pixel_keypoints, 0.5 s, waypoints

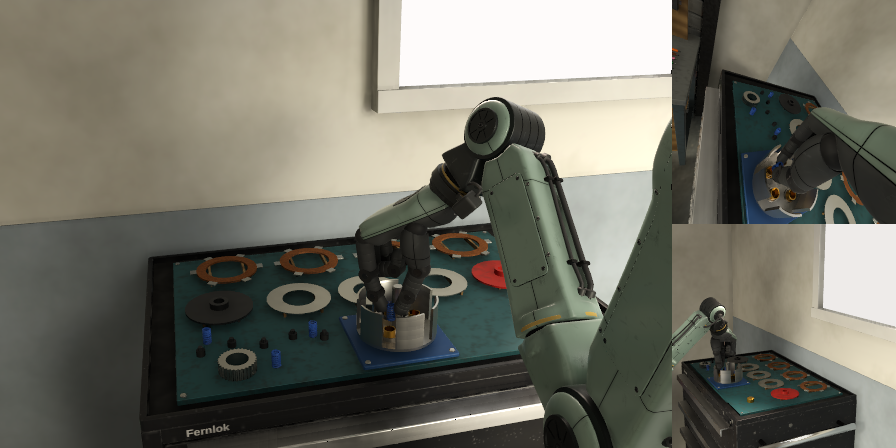R 72 100 842, 0 94 35, -89 -15 42, 0, tips 19 42 149, 22 68 151, 8 53 80, -13 50 72. Base. Camera 476, 0 -93 -37

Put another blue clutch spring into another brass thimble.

R556509509560638509547632509t501503499i500497500m500500500r500499501 B500500500
